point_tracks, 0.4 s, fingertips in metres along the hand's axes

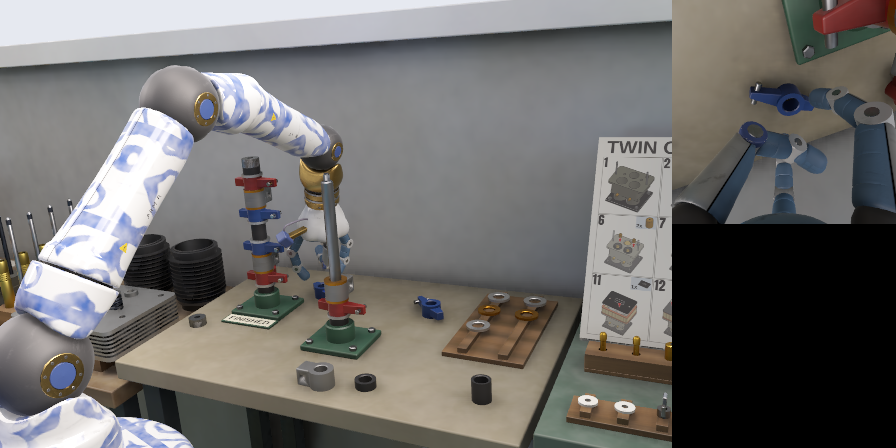R -21 93 1254, 2 87 49, -27 -47 84, 51, tips 0 29 102, 31 18 146, -31 18 147. Base. Camera 1268, -9 -96 -28
0: (321.6, 216.3, 1.195)
1: (328.5, 285.0, 1.225)
2: (318.5, 264.2, 1.284)
3 thumb: (0.000, 0.029, 0.102)
4 index: (0.031, 0.018, 0.146)
5 middle: (-0.031, 0.018, 0.147)
base: (0.000, 0.000, 0.000)

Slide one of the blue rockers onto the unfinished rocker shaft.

0: (322.5, 233.4, 1.202)
1: (329.4, 301.2, 1.231)
2: (319.4, 279.8, 1.291)
4 index: (0.030, 0.018, 0.147)
